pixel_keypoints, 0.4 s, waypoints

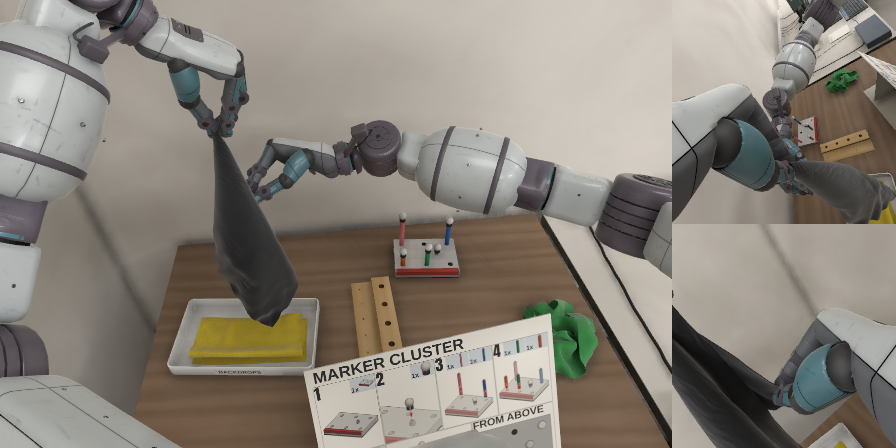R -153 -56 878, -67 71 -21, -72 -56 41, 0, tips 20 47 154, 25 64 155, 6 59 154. L -171 -148 714, 1 65 76, -94 26 -21, 0, tips 19 -46 154, 27 -62 155, 6 -58 153. Base. Camera 931, -6 -74 -66

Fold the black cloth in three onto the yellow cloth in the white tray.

R463386483424461494417454495t504528489i504481492m501494496 L353247500363361496379355501t505472490i502518493m501505497 B500500500
